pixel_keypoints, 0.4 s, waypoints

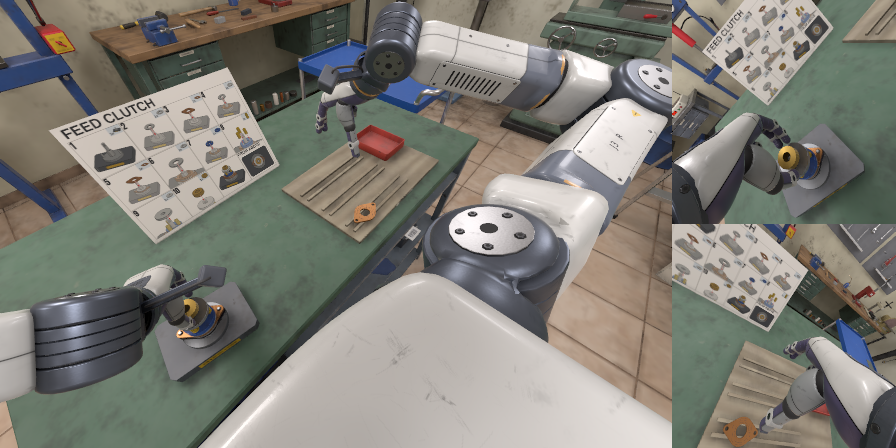R 4 -184 552, 0 62 78, -62 -62 49, 96, tips 15 -12 123, 23 106 124, 6 106 125, -10 40 66, -21 39 60. L -259 144 437, -1 63 78, 53 66 -53, 41, tips 15 -19 124, 24 -75 125, 6 -75 126, -10 -39 64, -22 -39 58. Base. Camera 549, 0 -62 -78

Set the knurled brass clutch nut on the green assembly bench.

R501284500518391500485355500t500500500i499500500m499500500r500500500l500500500 L309575500339648497358602502t500500500i500500500m500500500r500499501l500500502 B500500500
